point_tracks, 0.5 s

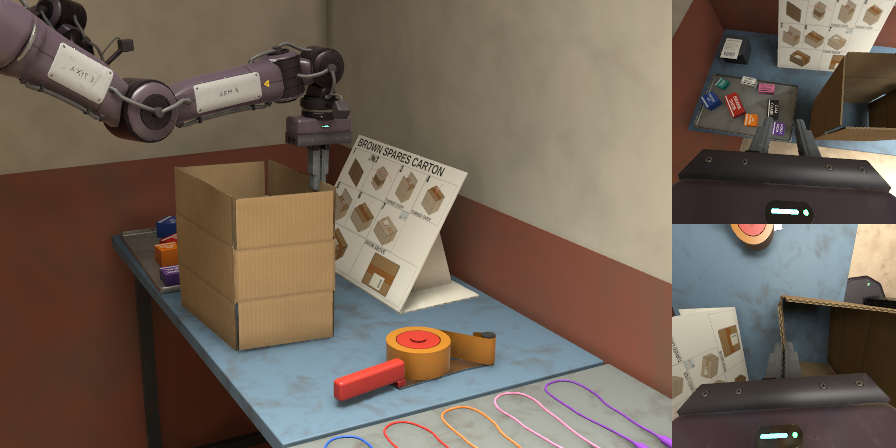R -33 -74 1634, -3 96 26, -85 11 -51, 2. L -379 -188 1799, 55 64 54, 48 29 -83, 32. Base. Camera 1511, -1 -96 -30
0: (318.2, 115.5, 1.603)
1: (322.0, 181.2, 1.640)
2: (311.3, 182.3, 1.629)
10: (102.3, 84.7, 1.734)
11: (148.1, 130.7, 1.777)
12: (140.0, 125.5, 1.821)
base: (0.000, 0.000, 0.000)

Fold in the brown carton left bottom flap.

0: (318.8, 117.7, 1.603)
1: (321.8, 183.2, 1.641)
2: (312.1, 184.3, 1.630)
10: (168.9, 87.9, 1.778)
11: (199.7, 141.7, 1.802)
12: (203.8, 137.9, 1.820)
base: (0.000, 0.000, 0.001)
